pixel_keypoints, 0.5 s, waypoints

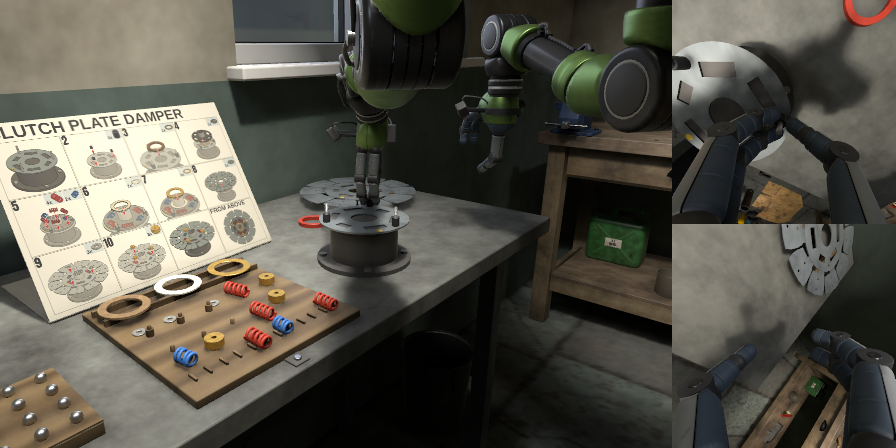R 287 -148 1049, -15 56 81, -21 -82 53, 60, tips 0 -39 145, 12 38 146, -12 38 146. L 67 -55 971, -1 97 26, 30 -24 92, 3, tips 0 10 146, 12 -12 147, -12 -7 147. Base. Camera 347, -1 -95 -32

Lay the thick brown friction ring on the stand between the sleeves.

R662326500646415499630368502t500500499i500500500m500500500 L522330464524425492516434438t500530500i500473500m500469500 B500500500
